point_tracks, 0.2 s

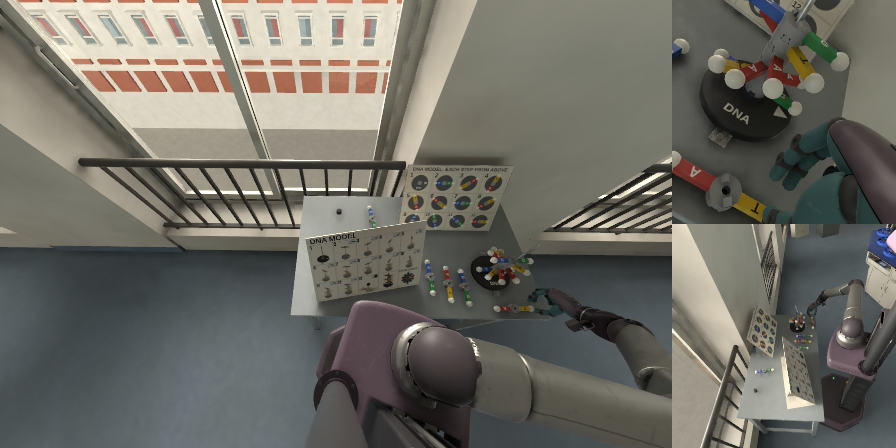R 723 293 810, -9 51 86, -1 -86 51, 21, tips 15 29 124, 23 64 125, 6 64 125, -10 41 66, -21 39 60. Base. Camera 922, 0 -51 -86
0: (567.4, 296.6, 0.707)
1: (537.6, 310.0, 0.799)
2: (532.4, 298.2, 0.820)
3: (0.015, 0.029, 0.124)
4: (0.023, 0.064, 0.125)
5: (0.006, 0.064, 0.125)
6: (-0.010, 0.041, 0.066)
7: (-0.021, 0.039, 0.060)
base: (0.000, 0.000, 0.000)

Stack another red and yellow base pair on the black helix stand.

0: (561.3, 298.3, 0.726)
1: (533.0, 311.3, 0.818)
2: (528.0, 299.7, 0.839)
3: (0.015, 0.029, 0.125)
4: (0.024, 0.064, 0.125)
7: (-0.022, 0.039, 0.060)
